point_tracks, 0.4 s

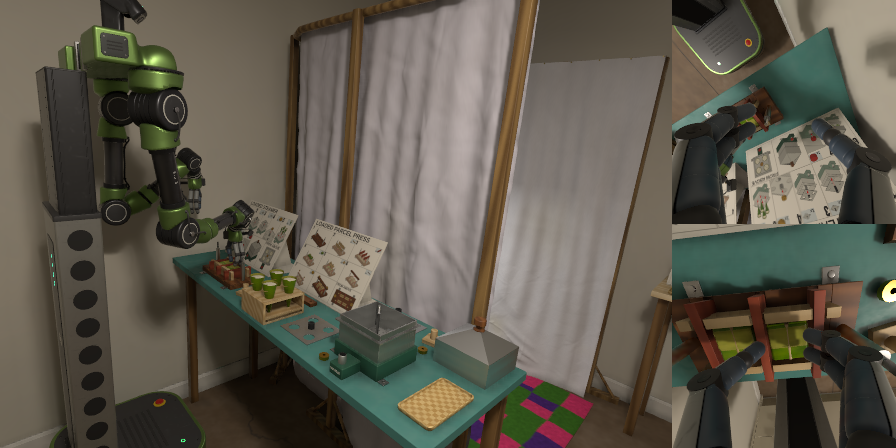R -432 155 1660, -5 97 23, 66 20 -73, 41, tips 0 -30 145, 12 29 146, -12 29 146. L -617 -71 1735, -3 96 27, -11 -27 96, 62, tips 0 40 145, 12 -39 147, -12 -39 146. Base. Camera 1436, 6 -97 -23
0: (233.1, 232.1, 1.633)
1: (230.0, 257.5, 1.682)
2: (236.7, 261.5, 1.638)
3: (0.000, -0.030, 0.145)
4: (0.012, 0.029, 0.146)
5: (-0.012, 0.029, 0.146)
10: (194.2, 180.3, 1.703)
11: (198.0, 205.0, 1.774)
12: (193.8, 209.3, 1.696)
13: (0.000, 0.040, 0.145)
14: (0.012, -0.039, 0.147)
15: (-0.012, -0.039, 0.146)
base: (0.000, 0.000, 0.000)

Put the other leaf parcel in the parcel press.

0: (237.9, 227.8, 1.695)
1: (235.8, 253.1, 1.736)
2: (239.8, 255.4, 1.709)
3: (0.000, -0.017, 0.144)
4: (0.012, 0.018, 0.145)
5: (-0.012, 0.018, 0.145)
10: (194.2, 180.3, 1.703)
11: (198.1, 205.1, 1.774)
12: (193.9, 209.3, 1.696)
13: (0.000, 0.041, 0.145)
